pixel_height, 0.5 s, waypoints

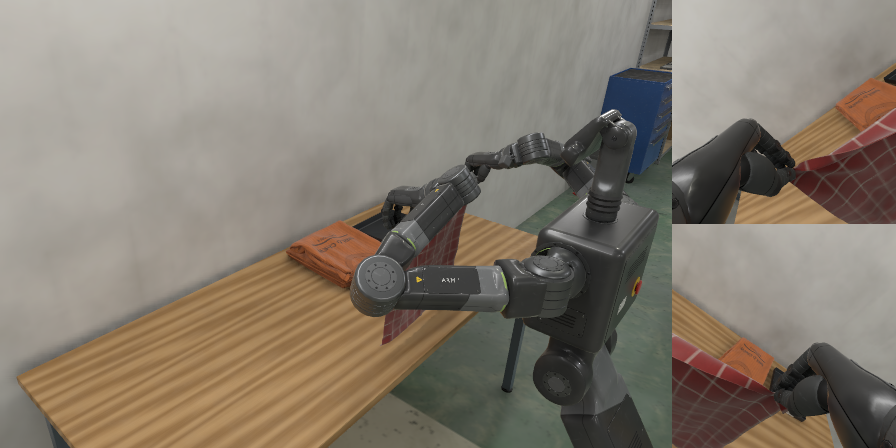R 390 554 1428, -26 94 24, -69 -35 63, 0, tips 14 41 124, 21 50 125, 4 48 126, -13 47 121, -28 49 109. L 158 555 1173, -26 94 23, 69 35 -63, 0, tips 15 -37 125, 21 -51 126, 5 -48 125, -13 -47 121, -28 -49 110. Base. Camera 992, 1 43 90, 100 -2 0

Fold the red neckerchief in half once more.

R471184443501500501500t507538478i497477488m501488493r500500500l500500500 L400221442501500501500t506461478i497524488m500510494l500500500 B409500501
